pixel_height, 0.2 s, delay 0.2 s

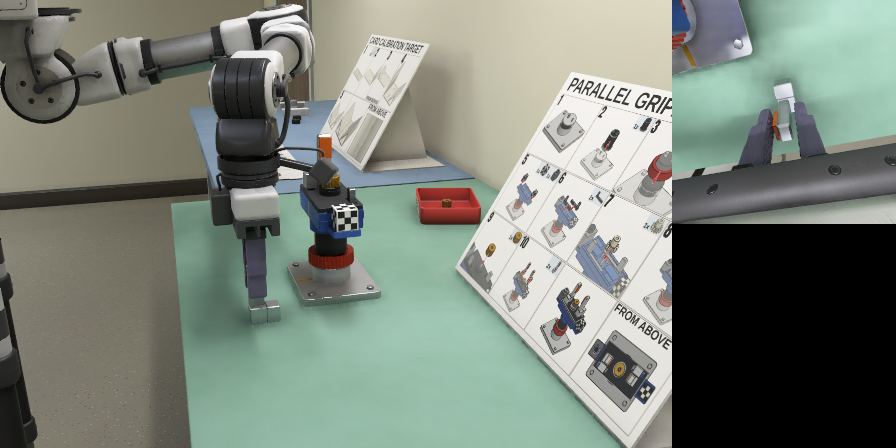R -100 319 768, 0 100 0, 24 0 -97, 23. Base. Camera 367, -1 31 95, 100 2 0

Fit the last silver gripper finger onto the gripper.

R254276054500500500477 B500500500
